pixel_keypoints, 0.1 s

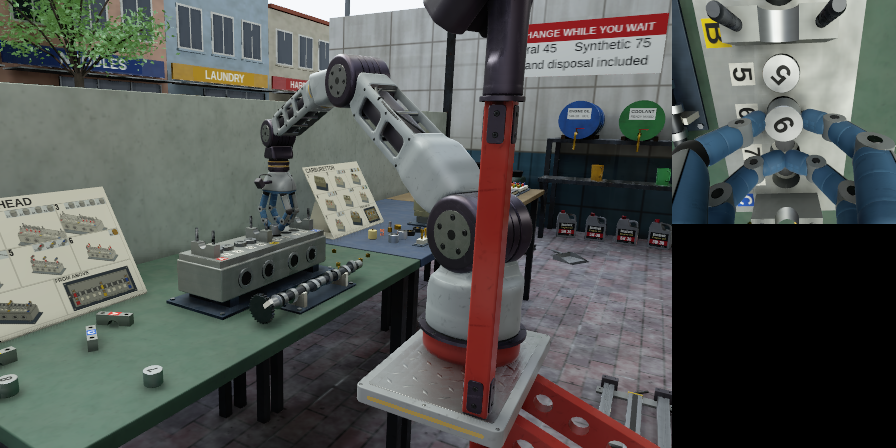R -159 0 1407, -1 98 20, -84 -12 53, 26, tips 18 -20 146, 18 21 146, -18 6 141, -18 -6 141. Base. Camera 441, 2 -98 -20

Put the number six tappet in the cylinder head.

R442436500447501503439498497t500517494i500477491m500494497r500506497 B500500500
